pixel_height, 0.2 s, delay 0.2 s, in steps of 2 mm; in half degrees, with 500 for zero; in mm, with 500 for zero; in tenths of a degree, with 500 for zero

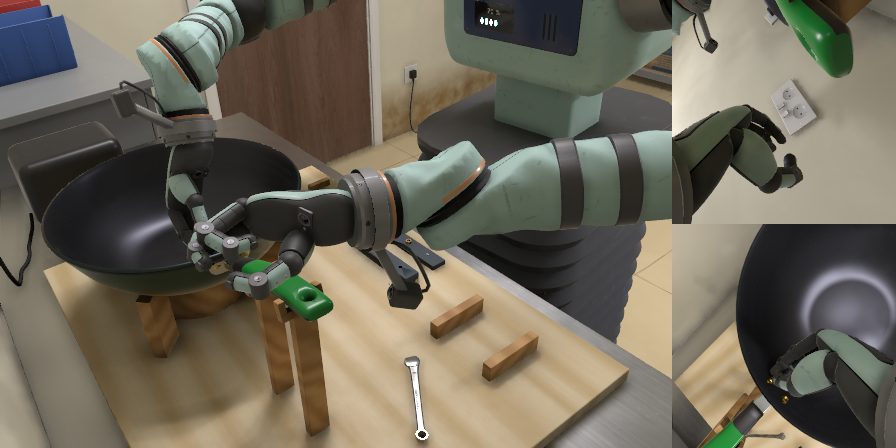R -172 374 536, 41 46 -78, -44 86 28, 0, tips 10 37 103, 18 44 104, 3 48 104. L -108 262 333, -59 5 -81, 80 17 -58, 9, tips 14 -24 90, 15 -55 92, 5 -37 62. Base. Camera 1397, -4 56 83, 100 7 0

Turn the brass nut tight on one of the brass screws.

R203242512t501500499i500500500m500500500 L224288562532488496501t500499500i499500500m500500500 B500500500
